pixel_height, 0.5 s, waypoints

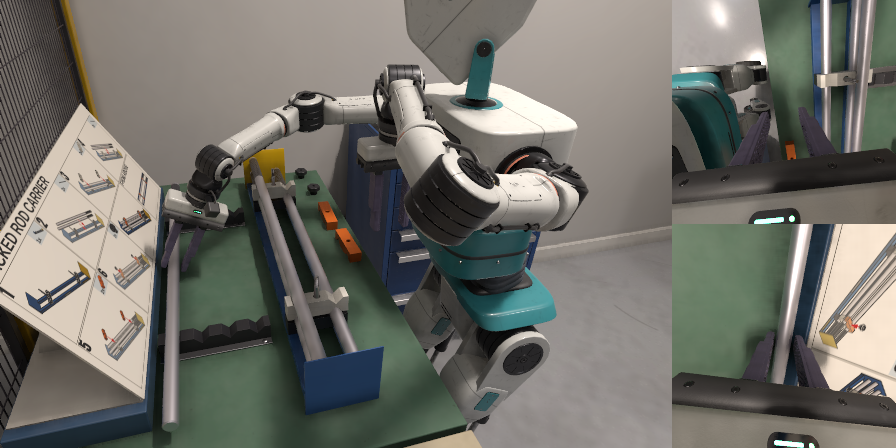R -353 620 854, -42 90 -12, -86 -44 -25, 32. L 110 449 764, 0 100 0, -95 0 -31, 48. Base. Camera 670, 1 51 86, 100 -2 0

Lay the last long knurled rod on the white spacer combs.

R172267038500500499468 L388220221500500500500 B500500500
